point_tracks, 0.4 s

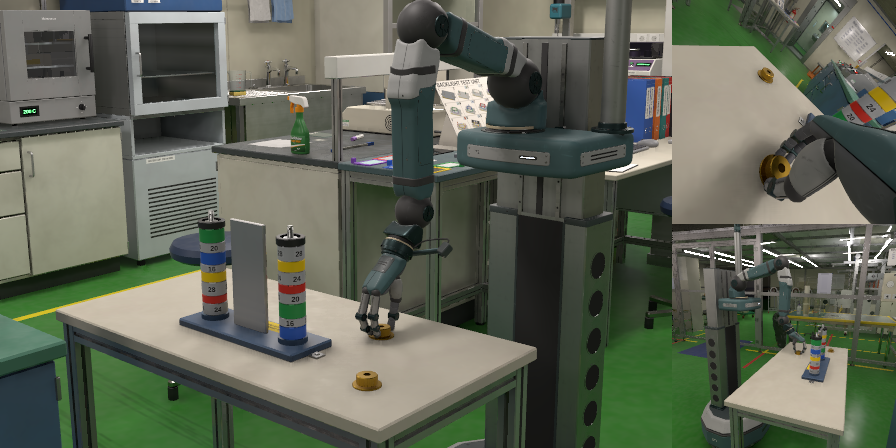R 89 197 1743, 1 98 22, -70 17 -70, 30, tips 15 22 125, 21 68 126, 4 68 125. Base. Camera 593, -1 -98 -22
0: (380.9, 265.5, 1.717)
1: (389.7, 322.6, 1.761)
2: (372.4, 329.1, 1.726)
3: (0.015, 0.022, 0.125)
4: (0.021, 0.068, 0.126)
5: (0.004, 0.068, 0.125)
base: (0.000, 0.000, 0.000)

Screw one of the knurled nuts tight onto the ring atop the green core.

0: (381.0, 265.3, 1.717)
1: (387.0, 323.5, 1.755)
2: (375.4, 327.8, 1.732)
3: (0.016, 0.032, 0.123)
4: (0.021, 0.060, 0.124)
5: (0.004, 0.065, 0.124)
